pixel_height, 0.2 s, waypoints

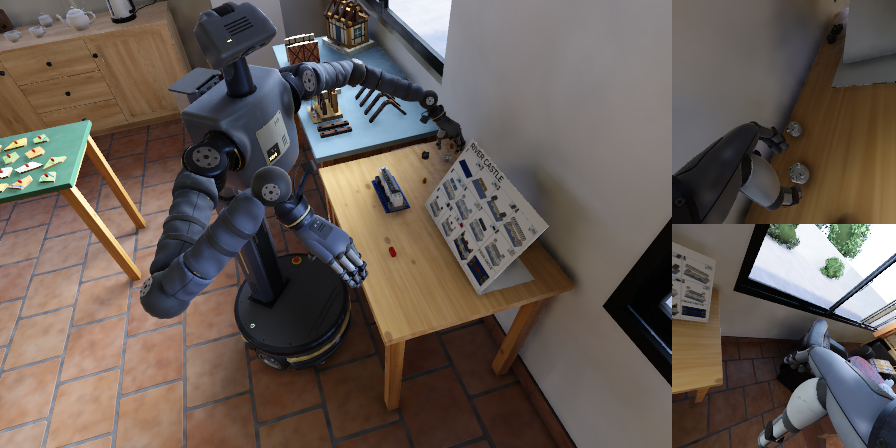R -55 655 497, 0 100 0, 90 0 -44, 96, tips 15 -12 123, 21 106 124, 4 106 125, -13 107 122, -28 104 102. L 378 1011 1331, 0 100 -2, -90 1 45, 55, tips 15 -12 125, 24 -82 126, 6 -82 125, -10 -41 66, -22 -39 59. Base. Camera 1075, -6 73 68, 100 8 0

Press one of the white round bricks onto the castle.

R335263421 L448147065502501501500t500500500i500500500r500500500l500500500 B500500500
